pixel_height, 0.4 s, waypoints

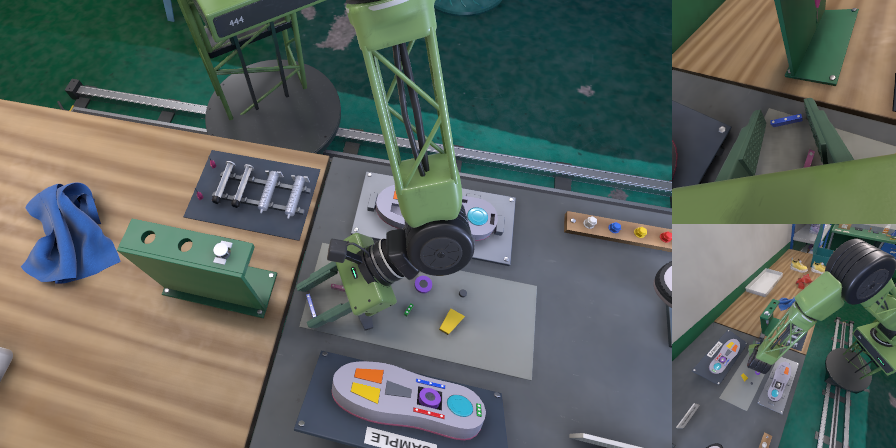R -82 703 195, -79 55 -26, -31 0 95, 51. Base. Camera 723, -5 90 43, 100 5 0

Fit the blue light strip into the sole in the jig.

R306305020501498500482 B500500500
